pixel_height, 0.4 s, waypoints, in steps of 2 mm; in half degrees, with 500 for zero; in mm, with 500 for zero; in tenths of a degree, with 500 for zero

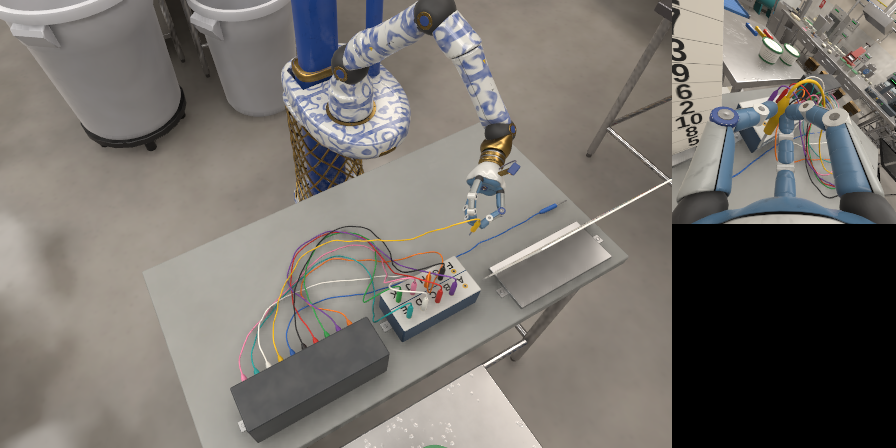R 289 930 631, -35 22 -91, -94 -4 35, 5, tips 0 -17 145, 9 5 142, -1 4 143. Base. Camera 2007, -3 83 56, 100 4 0

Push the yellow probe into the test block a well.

R474254533481491514503t500519489i481490487m520484482 B500500500
